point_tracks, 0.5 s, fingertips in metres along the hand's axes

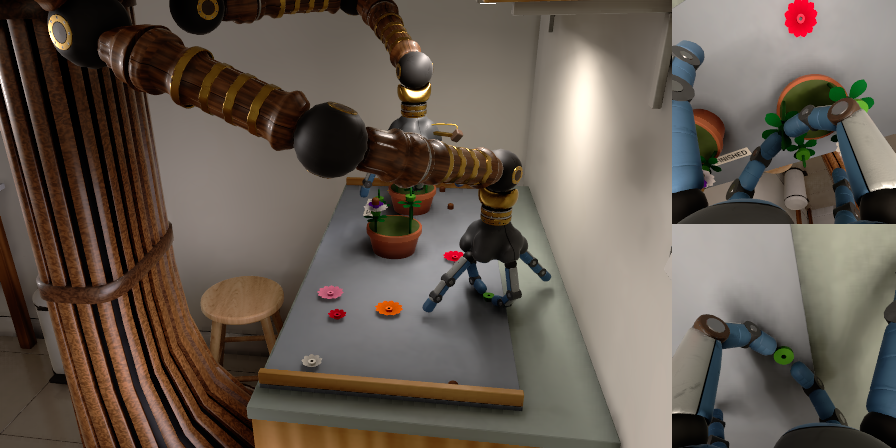R 321 155 1234, 3 91 41, 38 37 -85, 31, tips 0 -25 162, 146 0 158, 0 26 163, -146 0 157. L 187 -89 1436, 4 91 41, 21 39 -90, 8, tips 0 14 162, 121 0 174, 0 -14 162, -121 0 174. Base. Camera 1511, -3 -91 -41
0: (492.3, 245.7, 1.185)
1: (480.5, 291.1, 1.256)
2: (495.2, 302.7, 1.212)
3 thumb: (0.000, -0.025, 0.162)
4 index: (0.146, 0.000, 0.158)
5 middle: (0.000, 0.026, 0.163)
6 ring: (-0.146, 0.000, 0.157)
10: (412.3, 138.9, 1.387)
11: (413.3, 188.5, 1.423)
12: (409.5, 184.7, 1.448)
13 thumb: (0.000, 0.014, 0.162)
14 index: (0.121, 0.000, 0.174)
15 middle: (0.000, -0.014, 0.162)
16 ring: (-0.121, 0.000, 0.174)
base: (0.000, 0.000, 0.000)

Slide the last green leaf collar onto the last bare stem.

0: (492.2, 245.7, 1.185)
1: (480.5, 291.1, 1.256)
2: (495.1, 302.7, 1.212)
3 thumb: (0.000, -0.025, 0.163)
5 middle: (0.000, 0.026, 0.162)
10: (412.5, 142.3, 1.390)
11: (413.0, 191.1, 1.430)
12: (410.3, 188.3, 1.447)
13 thumb: (0.000, 0.011, 0.160)
15 middle: (0.000, -0.010, 0.160)
